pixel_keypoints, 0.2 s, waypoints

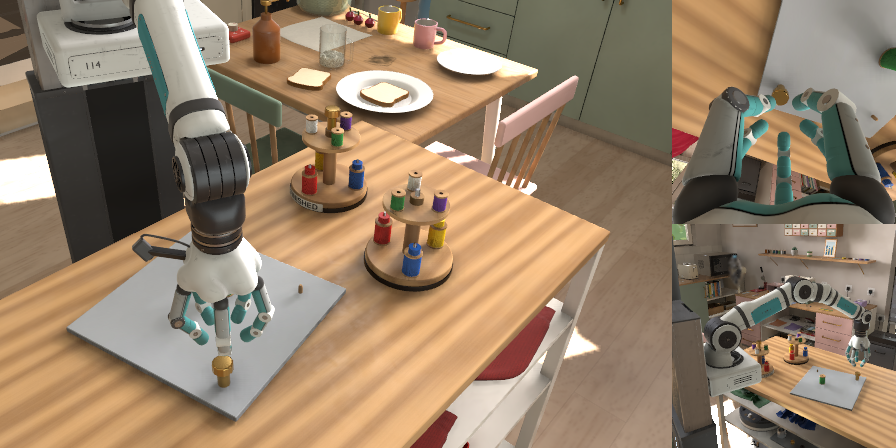R -149 139 884, -5 80 59, 89 -23 39, 43, tips 0 -30 146, 28 -9 146, 17 23 146, -17 24 147, -28 -9 147. Base. Camera 754, 5 -81 -59

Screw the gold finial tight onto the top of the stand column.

R380576511360688508408666511t500500500i500500500m500500500r500500499l500500500 B500500500
